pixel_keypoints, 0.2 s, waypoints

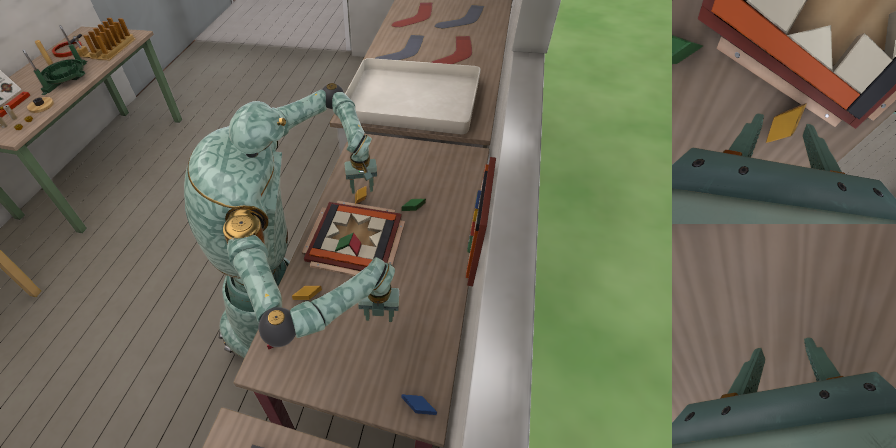R 127 272 1343, 8 66 74, 99 2 -13, 56. L 97 -131 1700, 9 67 74, -99 10 3, 56. Base. Camera 1242, -9 -67 -74

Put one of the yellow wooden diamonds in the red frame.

R550629468537664466564660473 L522407506514445507534443505 B500500500
